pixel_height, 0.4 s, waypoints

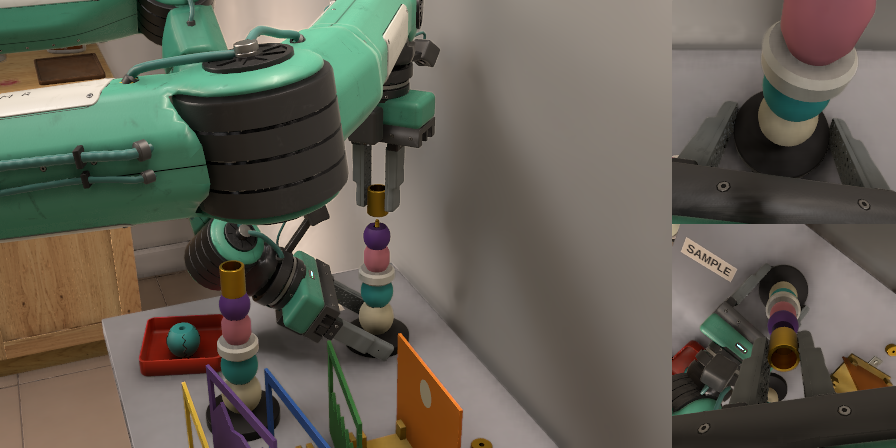R 40 402 891, 0 100 -1, 90 0 -44, 23. L 37 576 891, 82 57 10, 12 0 -99, 76. Camera 590, -1 44 90, 100 2 0

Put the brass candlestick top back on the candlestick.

R377205176500500500477 L374328015500500500490
